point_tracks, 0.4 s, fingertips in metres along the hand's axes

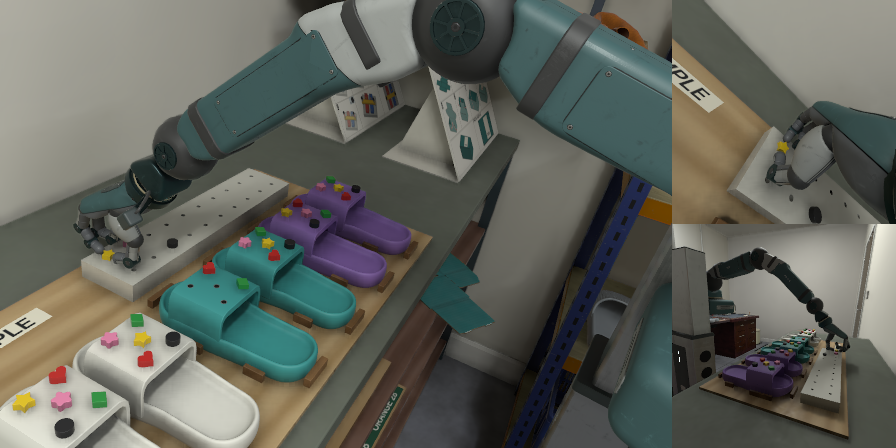R -315 49 790, -17 84 52, -88 -36 30, 10, tips 18 29 106, 18 64 108, 6 43 74. Base. Camera 518, 16 -85 -50
0: (105.3, 182.8, 0.728)
1: (117.2, 262.3, 0.786)
2: (101.0, 254.1, 0.795)
3 thumb: (0.018, 0.029, 0.106)
4 index: (0.018, 0.064, 0.108)
5 middle: (0.006, 0.043, 0.074)
base: (0.000, 0.000, 0.000)

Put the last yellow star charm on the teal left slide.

0: (104.5, 183.3, 0.729)
1: (114.5, 261.6, 0.788)
2: (102.0, 255.3, 0.795)
3 thumb: (0.018, 0.033, 0.106)
4 index: (0.019, 0.058, 0.108)
